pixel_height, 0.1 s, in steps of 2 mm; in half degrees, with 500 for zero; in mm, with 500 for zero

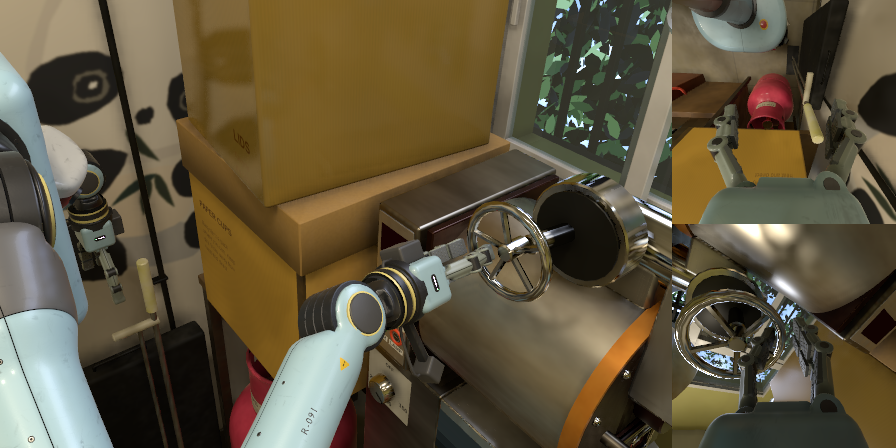R 167 468 623, 70 17 69, -65 56 51, 25. L -415 747 909, 0 100 0, -58 0 81, 104. Camera 1650, 0 56 83, 100 0 0

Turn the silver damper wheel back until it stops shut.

R475253591500498500481 L106283451
